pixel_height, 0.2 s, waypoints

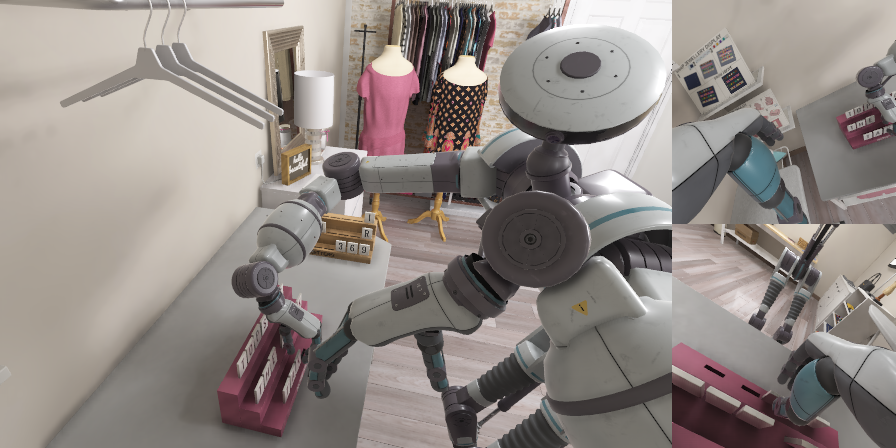R -59 800 711, -6 100 2, 97 7 -23, 24, tips 22 36 153, 30 80 154, 6 79 154. L 75 399 318, 1 100 1, 100 -1 -2, 119, tips 21 14 152, 30 -130 154, 6 -130 154. Base. Camera 894, 2 50 87, 100 -5 0

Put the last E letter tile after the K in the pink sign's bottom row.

R299335135499500500500t500500500i500501500m500500500 L381375496499499501500t500500500 B500500500
